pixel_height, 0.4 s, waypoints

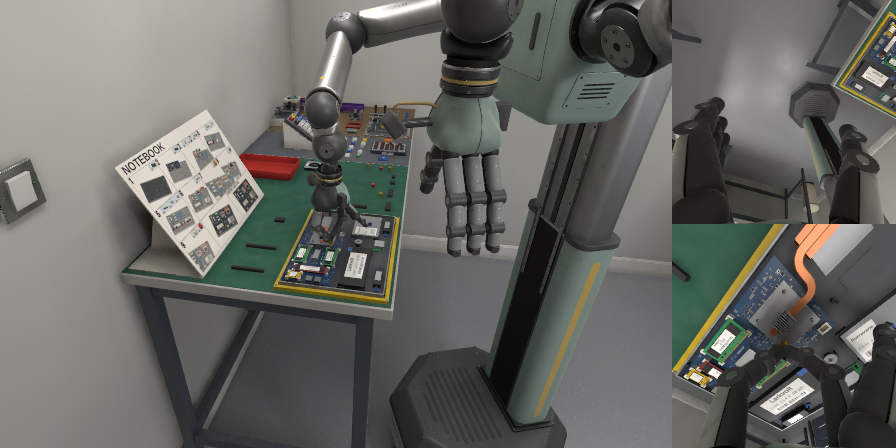R -13 572 887, 0 100 0, 79 0 61, 0, tips 0 -9 145, 23 97 134, 0 6 145, -23 98 134. L 142 262 466, 0 100 0, -17 0 98, 126, tips 0 76 145, 23 -74 147, 0 -74 147, -23 -74 147. Base. Camera 620, 0 52 85, 100 0 0

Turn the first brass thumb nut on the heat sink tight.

R330237036499559500500t500505498i500498501m500498500r500498502 L449207359500500500500 B500500500
